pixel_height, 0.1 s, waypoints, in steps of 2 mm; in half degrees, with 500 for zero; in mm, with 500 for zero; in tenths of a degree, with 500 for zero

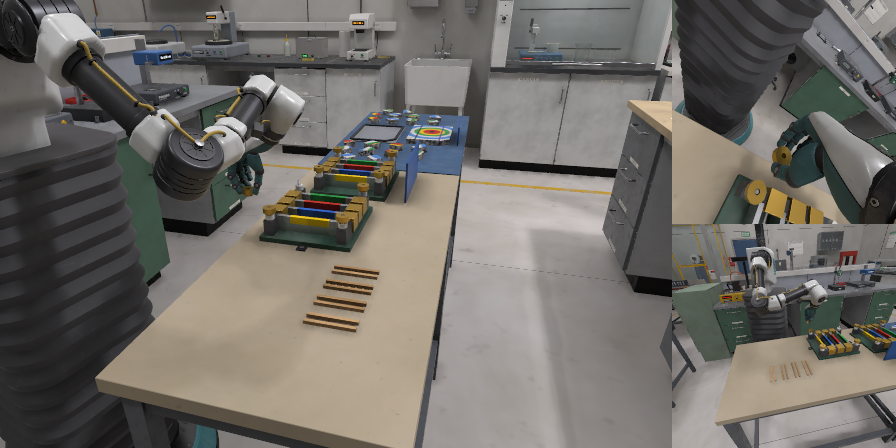R -218 404 1056, 0 100 0, -95 0 32, 24, tips 15 27 125, 21 65 125, 4 67 126, -12 59 122, -27 61 109. Base. Camera 1381, -1 43 90, 100 1 0

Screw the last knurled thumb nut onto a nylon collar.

R285173486500529500485t500506499i500498500m500497499r500500500l500501500 B501500501
